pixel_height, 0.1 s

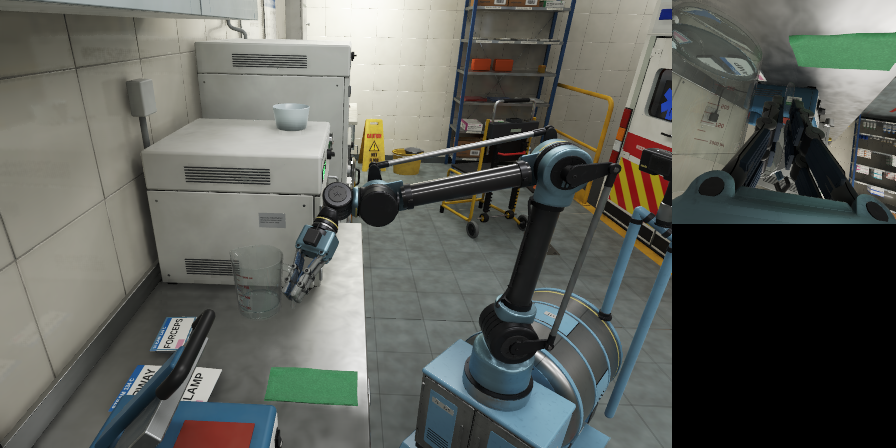R -84 547 823, -38 59 -71, 89 4 -45, 9. Camera 724, 1 42 91, 100 -2 0

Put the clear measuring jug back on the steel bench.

R295309125501499500491
